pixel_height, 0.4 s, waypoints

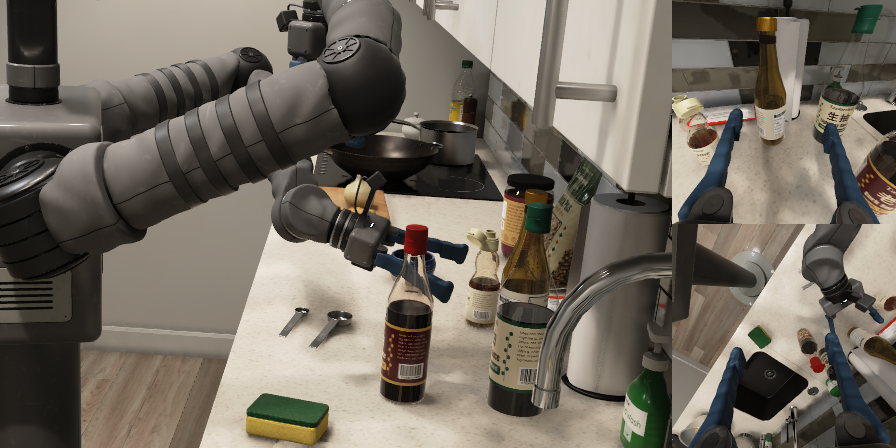R -6 251 1280, 1 100 -1, 69 0 72, 124. L 208 458 1389, 94 24 -23, -27 13 -95, 124. Camera 601, 2 27 96, 100 -6 0

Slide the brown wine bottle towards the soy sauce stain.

R328146344502584500500 L468278133485466504500
